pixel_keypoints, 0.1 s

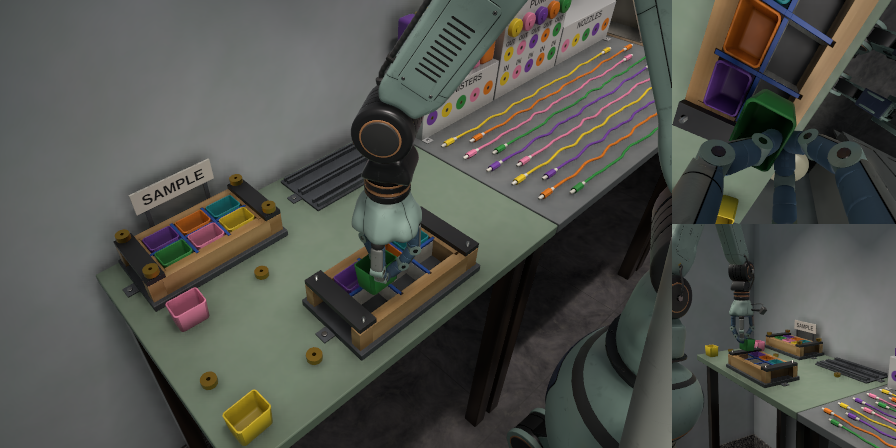R 74 67 802, 5 74 67, 62 50 -60, 0, tips 0 -10 147, 6 3 146, -6 4 146. Base. Camera 1496, -5 -74 -67

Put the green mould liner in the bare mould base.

R549487510543572509552583509t500515492i488489491m512489490
